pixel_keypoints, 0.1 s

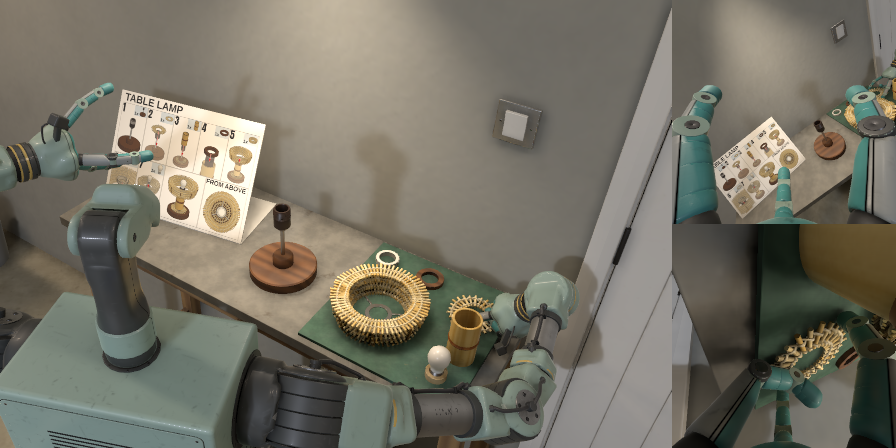R 326 227 1408, -33 40 86, -46 -86 22, 101, tips 0 28 99, 65 35 148, -65 35 148. L -367 -150 1111, 75 -32 58, 66 47 -59, 142, tips 0 82 147, 71 -41 147, -71 -41 147. Base. Camera 1034, 3 -79 -61

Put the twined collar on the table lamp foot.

R680598492660657493633594488t500499499i489497503m511498502 L217396500 B500500500
